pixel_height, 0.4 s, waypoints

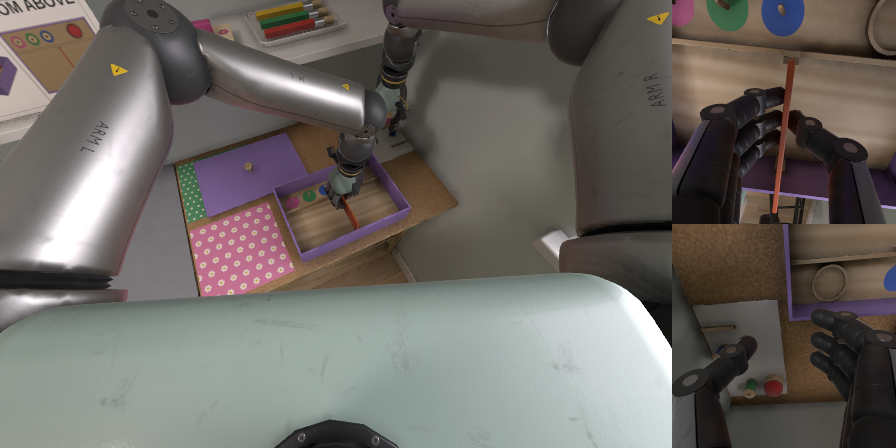R 138 483 546, 0 100 1, -91 1 -42, 50, tips 0 -35 145, 23 33 147, 0 33 147, -23 32 147. L 17 575 366, -11 99 5, 90 8 44, 0, tips 0 10 145, 23 -7 146, 0 -7 146, -23 -7 146. Base. Head -4 64. Camera 652, 0 90 44, 100 0 0

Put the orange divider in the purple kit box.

R381130169500500500501t500500500i500500500m500500500r500500500 L340199068500500500500t500477487i500511495m500512494r500512495 B500500500
